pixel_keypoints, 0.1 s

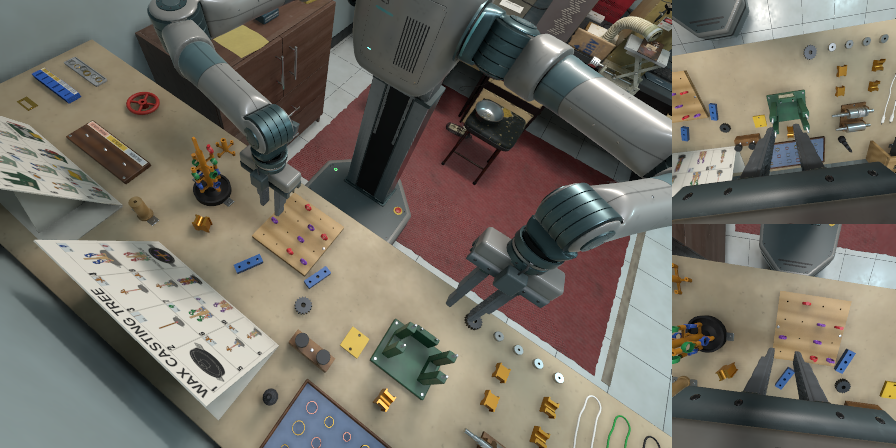R -158 -47 811, -15 47 87, 80 57 -17, 35. L 237 153 609, -27 62 74, 81 56 -18, 35. Base. Camera 1696, 12 -46 -88

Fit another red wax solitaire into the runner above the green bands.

R450473509441501507458520507 L667572500639634500613608500 B500500500
